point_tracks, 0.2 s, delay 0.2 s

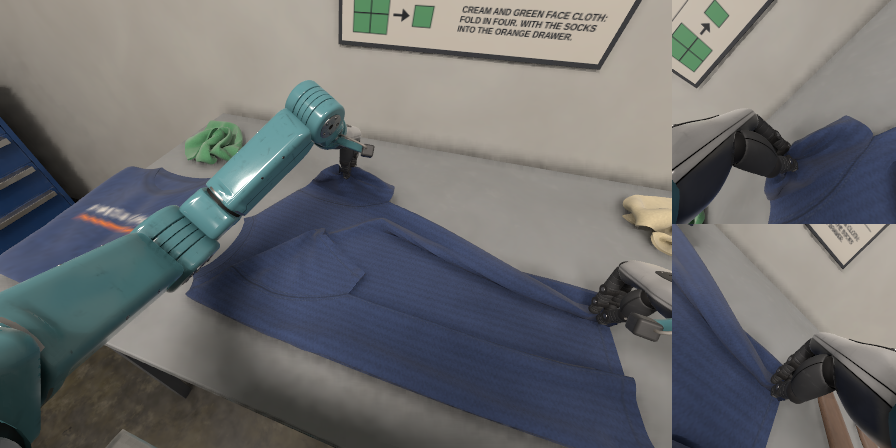R 407 132 438, 3 64 77, 35 -73 59, 0, tips 13 37 125, 22 49 125, 2 51 126. L 26 -119 636, 4 62 78, -34 74 -58, 0, tips 15 -39 125, 22 -52 126, 5 -49 125. Base. Head 20 46. Camera 1265, 0 -70 -72
0: (669.8, 269.6, 0.345)
1: (603.1, 315.8, 0.432)
2: (600.4, 303.9, 0.444)
3: (0.013, 0.037, 0.125)
4: (0.022, 0.049, 0.125)
5: (0.002, 0.051, 0.126)
10: (346.4, 120.6, 0.542)
11: (345.4, 172.3, 0.630)
12: (348.3, 166.6, 0.642)
13: (0.015, -0.039, 0.125)
14: (0.022, -0.052, 0.126)
15: (0.005, -0.049, 0.125)
base: (0.000, 0.000, 0.000)
head: (0.350, 0.798)

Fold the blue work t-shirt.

0: (669.7, 269.5, 0.346)
1: (603.1, 315.7, 0.432)
2: (600.5, 303.8, 0.444)
3: (0.021, 0.080, 0.101)
4: (0.017, 0.023, 0.110)
5: (0.005, 0.037, 0.117)
10: (338.0, 125.7, 0.520)
11: (338.5, 177.7, 0.610)
12: (341.6, 171.5, 0.621)
13: (0.021, -0.081, 0.101)
14: (0.018, -0.024, 0.111)
15: (0.005, -0.036, 0.118)
head: (0.352, 0.797)
